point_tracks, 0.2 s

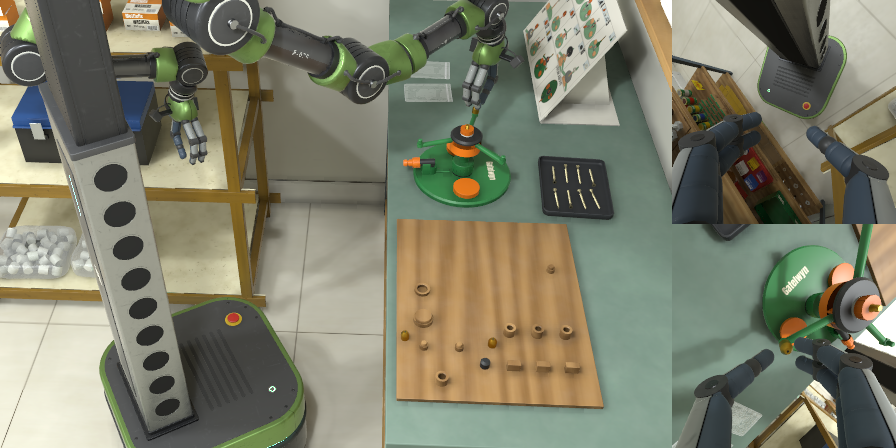R 322 -282 1936, -14 86 48, -61 31 -73, 22, tips 0 -20 145, 12 20 146, -12 20 147. L -350 -165 2044, 10 93 35, -63 -21 75, 49, tips 0 34 146, 12 -32 146, -12 -33 147. Base. Camera 2118, -1 -72 -69
0: (489.2, 47.3, 1.878)
1: (481.8, 96.6, 1.951)
2: (472.8, 100.4, 1.921)
3: (0.000, -0.020, 0.145)
4: (0.012, 0.020, 0.146)
5: (-0.012, 0.020, 0.147)
10: (180.2, 104.7, 2.003)
11: (181.4, 151.7, 2.070)
12: (195.8, 156.1, 2.018)
13: (0.000, 0.034, 0.146)
14: (0.012, -0.032, 0.146)
15: (-0.012, -0.033, 0.147)
base: (0.000, 0.000, 0.000)

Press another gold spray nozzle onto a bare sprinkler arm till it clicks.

0: (489.6, 39.7, 1.854)
1: (482.6, 88.3, 1.933)
2: (473.4, 93.0, 1.904)
3: (0.000, -0.019, 0.145)
4: (0.012, 0.019, 0.146)
10: (180.2, 104.8, 2.003)
11: (181.3, 151.8, 2.071)
12: (195.8, 156.2, 2.018)
14: (0.012, -0.033, 0.146)
